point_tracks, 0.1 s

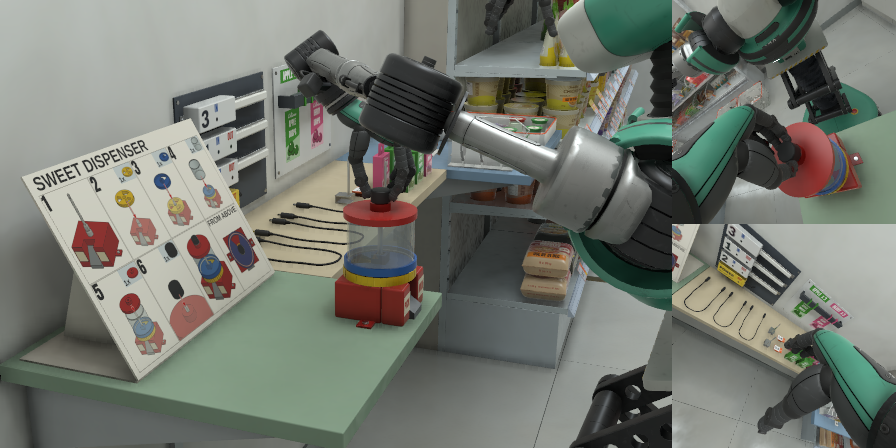R 342 -360 1598, 1 95 30, -89 -13 43, 96, tips 15 -12 123, 21 106 124, 4 106 125, -13 107 122, -28 104 102. L 65 -51 1295, 1 95 31, -98 -5 18, 23, tips 15 -29 124, 21 -68 126, 4 -65 125, -13 -61 121, -28 -62 109. Base. Camera 539, -1 -95 -30
0: (523.8, -39.5, 1.562)
1: (551.4, 29.3, 1.573)
2: (489.6, 27.3, 1.623)
3: (0.015, -0.012, 0.123)
4: (0.021, 0.106, 0.124)
5: (0.004, 0.106, 0.125)
6: (-0.013, 0.107, 0.122)
7: (-0.028, 0.104, 0.102)
10: (379.4, 109.9, 1.258)
11: (364.5, 188.7, 1.299)
12: (392.7, 189.9, 1.291)
13: (0.015, -0.029, 0.124)
14: (0.021, -0.068, 0.126)
15: (0.004, -0.065, 0.125)
16: (-0.013, -0.061, 0.121)
17: (-0.028, -0.062, 0.109)
base: (0.000, 0.000, 0.000)

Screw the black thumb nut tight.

0: (523.9, -39.6, 1.561)
1: (551.5, 29.2, 1.573)
2: (489.7, 27.2, 1.623)
10: (379.9, 110.1, 1.259)
11: (371.4, 188.2, 1.303)
12: (386.9, 190.9, 1.288)
13: (0.015, -0.048, 0.118)
14: (0.021, -0.055, 0.122)
15: (0.004, -0.060, 0.123)
16: (-0.013, -0.062, 0.121)
